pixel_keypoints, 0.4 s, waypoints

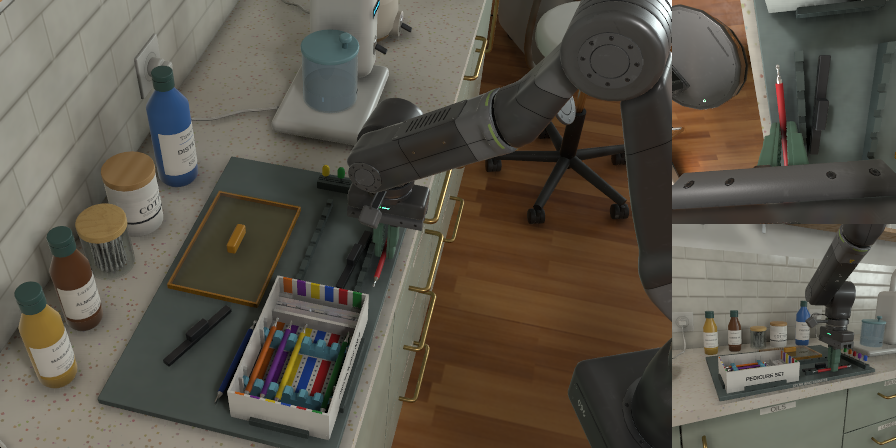R 75 37 1342, -1 71 70, -96 -19 19, 7. Base. Camera 1007, 0 -71 -70

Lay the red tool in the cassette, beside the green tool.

R537444427540539432527535432
